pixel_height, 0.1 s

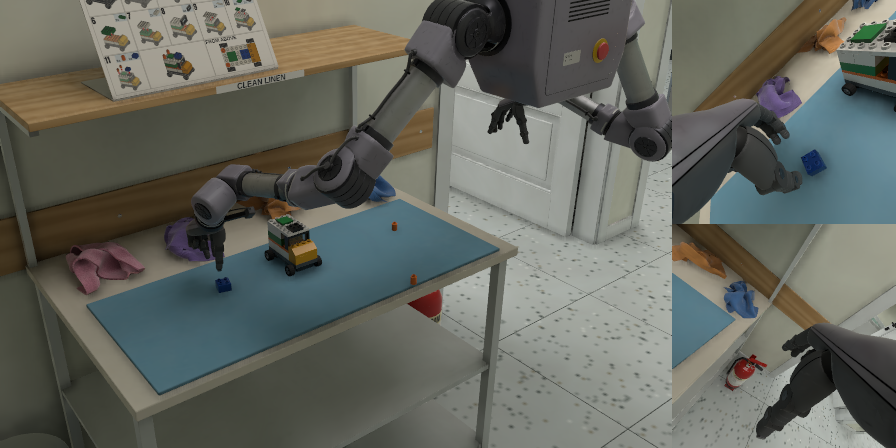R 467 697 1946, 0 100 0, -60 0 80, 96, tips 15 -12 123, 26 105 124, 5 106 125, -16 106 122, -40 102 103. L -294 842 1520, 0 100 0, 40 0 -92, 51, tips 15 -14 124, 23 -80 125, 5 -80 125, -11 -40 66, -27 -37 59. Base. Camera 935, -1 44 90, 100 1 0

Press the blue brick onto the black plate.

R508133238 L211266074500503500493t500493500i500504500m500504500r500500499l500499500 B500500500
